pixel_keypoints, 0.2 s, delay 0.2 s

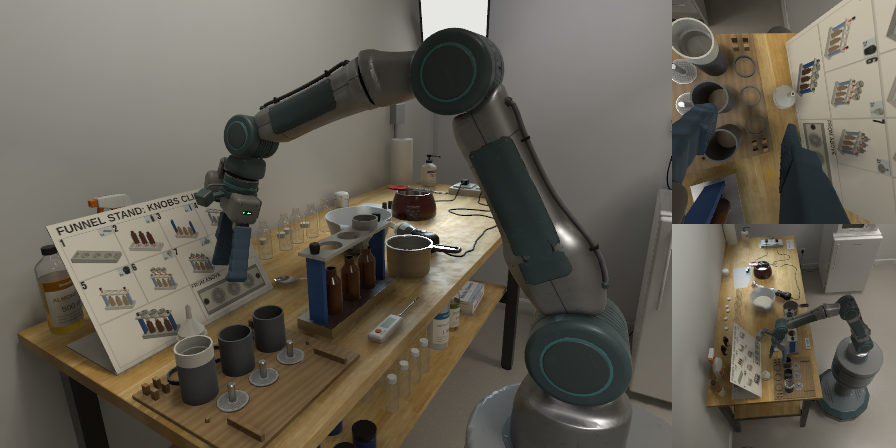R -223 71 865, -29 91 28, -49 -39 78, 76. Base. Camera 484, -4 -96 -29

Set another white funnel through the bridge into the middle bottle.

R395483499372580495372543506 B500500500
